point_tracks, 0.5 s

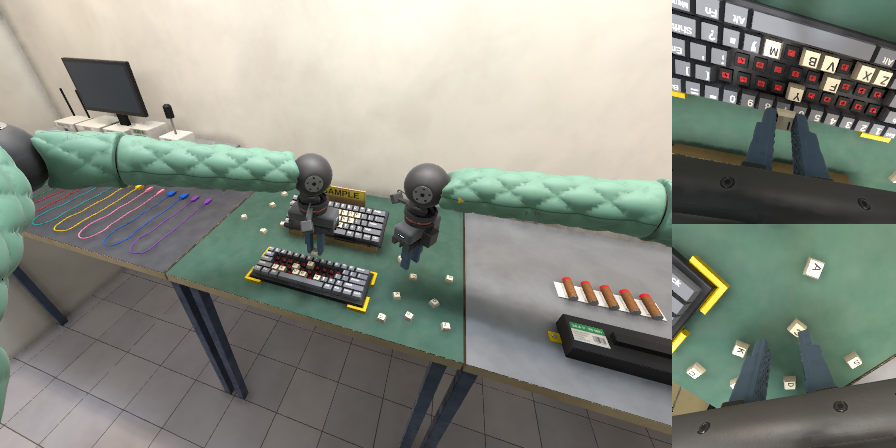R 181 88 714, 0 80 60, 77 -39 51, 28. L -52 62 743, 0 80 60, -95 -19 25, 16. Camera 566, 0 -80 -60
0: (417.8, 219.7, 0.642)
1: (402.9, 263.9, 0.702)
2: (415.5, 255.0, 0.727)
10: (312.4, 208.3, 0.671)
11: (307.8, 246.0, 0.747)
12: (321.2, 249.1, 0.738)

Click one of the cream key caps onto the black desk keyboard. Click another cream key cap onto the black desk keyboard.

0: (459.1, 225.6, 0.645)
1: (444.2, 270.8, 0.701)
2: (448.8, 258.6, 0.734)
10: (322.6, 222.7, 0.663)
11: (320.2, 260.1, 0.738)
12: (327.7, 261.9, 0.733)
